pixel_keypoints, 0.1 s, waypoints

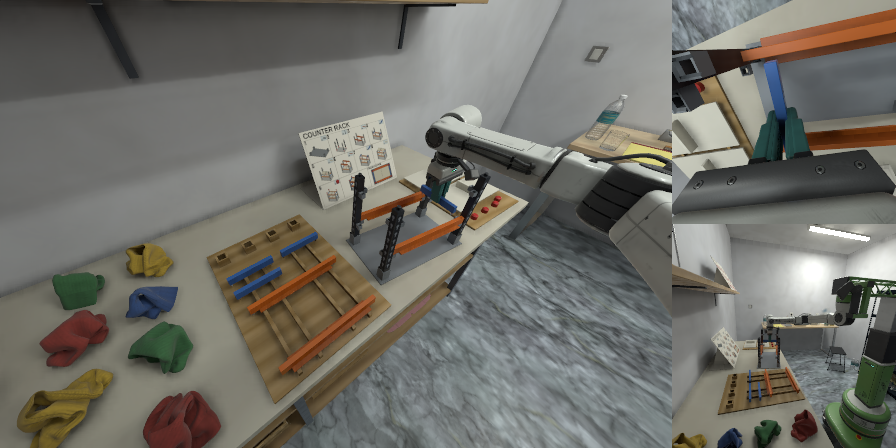R 319 -86 721, 8 70 71, -87 39 -29, 11. Base. Head -37 43. Camera 595, 0 -73 -68

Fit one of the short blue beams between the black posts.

R612412529605459523599462528 B499500500 E500499
